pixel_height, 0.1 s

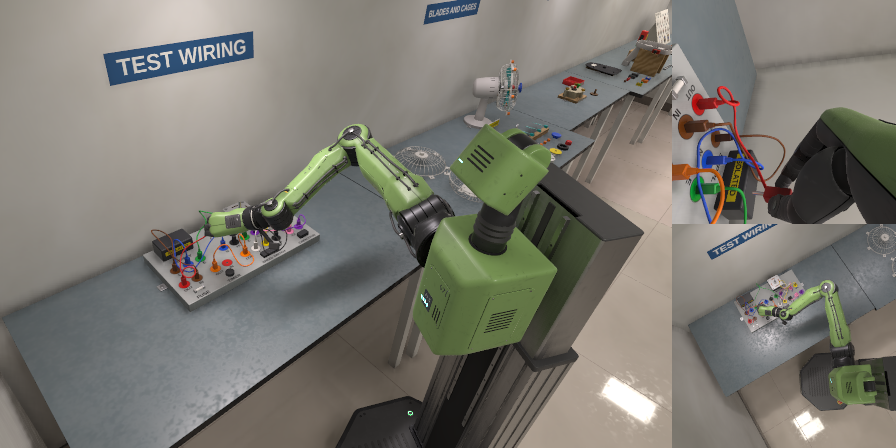R -276 807 983, -51 64 57, -83 -21 -51, 0, tips 15 36 124, 16 58 126, 7 46 63, -11 44 55. Base. Camera 957, 5 61 79, 100 -9 0

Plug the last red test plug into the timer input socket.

R221235138509504496499t500512496i502487495m500500500r500500500 B500500500
